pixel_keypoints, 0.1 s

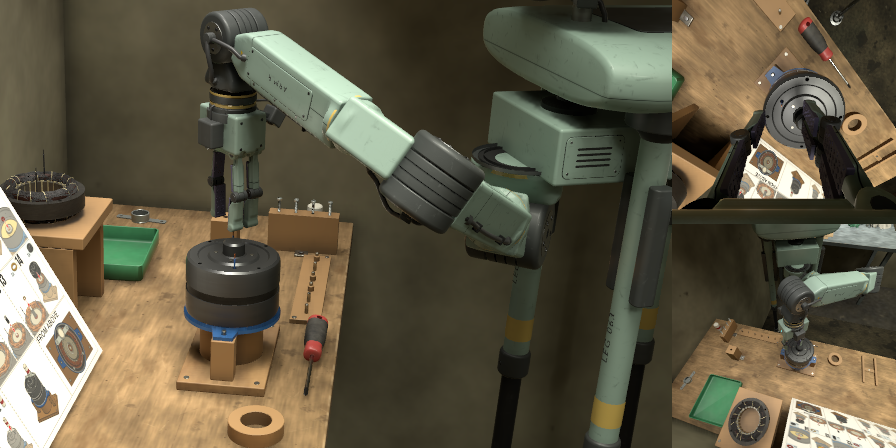R -147 -20 1561, -6 93 37, 66 31 -68, 44. Base. Camera 768, 6 -93 -36

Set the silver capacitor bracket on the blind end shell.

R391338527370451520409465533 B500500500
